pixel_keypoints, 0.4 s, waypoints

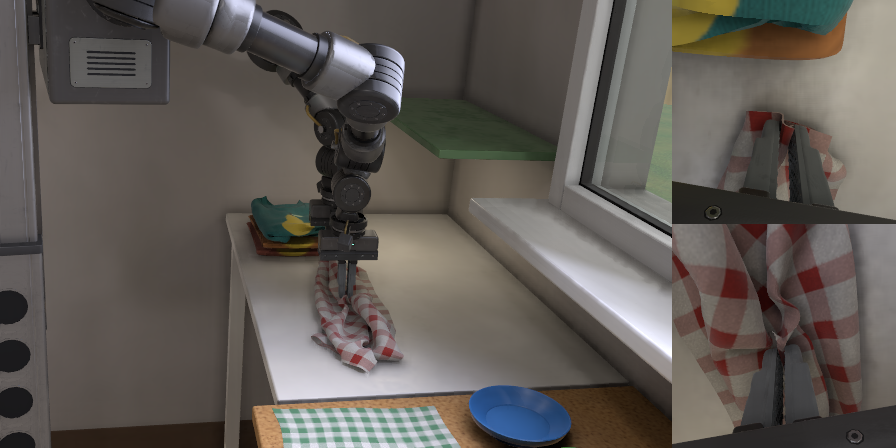R 19 131 1525, -4 94 33, -99 0 -13, 4. L -5 67 1697, -5 94 32, 99 0 13, 10. Base. Camera 1386, 8 -94 -32

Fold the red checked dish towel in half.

R511496495524582496496583494 L500454497513532498482532495 B500500500
